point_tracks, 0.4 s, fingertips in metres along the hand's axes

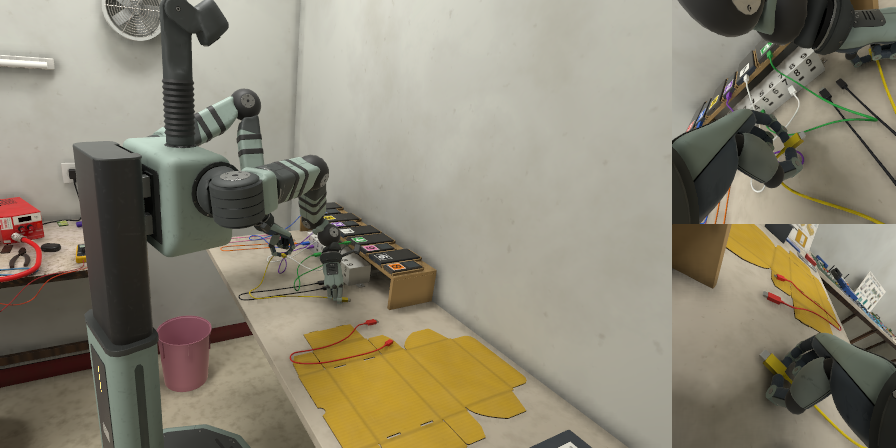R 10 230 1302, 9 94 33, 2 33 -94, 5, tips 14 26 90, 15 50 92, 6 37 55, -8 35 49. L -171 103 1393, 0 97 23, -79 14 -60, 2, tips 17 -28 90, 19 -48 92, 5 -38 53, -9 -36 47. Base. Camera 647, 8 -94 -33
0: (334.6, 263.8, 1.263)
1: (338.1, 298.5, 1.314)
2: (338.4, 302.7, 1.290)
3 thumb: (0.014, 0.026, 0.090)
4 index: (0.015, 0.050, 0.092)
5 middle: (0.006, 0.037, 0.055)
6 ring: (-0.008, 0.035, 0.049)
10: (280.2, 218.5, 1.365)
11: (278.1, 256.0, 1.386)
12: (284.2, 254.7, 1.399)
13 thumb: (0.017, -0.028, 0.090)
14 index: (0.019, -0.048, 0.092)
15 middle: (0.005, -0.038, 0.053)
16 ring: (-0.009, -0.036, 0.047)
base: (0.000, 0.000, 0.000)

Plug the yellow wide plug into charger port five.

0: (335.0, 258.5, 1.258)
1: (338.6, 294.0, 1.307)
2: (338.8, 297.2, 1.288)
3 thumb: (0.015, 0.035, 0.086)
4 index: (0.017, 0.041, 0.086)
5 middle: (0.005, 0.037, 0.054)
6 ring: (-0.008, 0.036, 0.048)
10: (282.8, 213.4, 1.366)
11: (280.9, 250.9, 1.388)
12: (286.3, 249.8, 1.399)
13 thumb: (0.019, -0.038, 0.085)
14 index: (0.018, -0.038, 0.085)
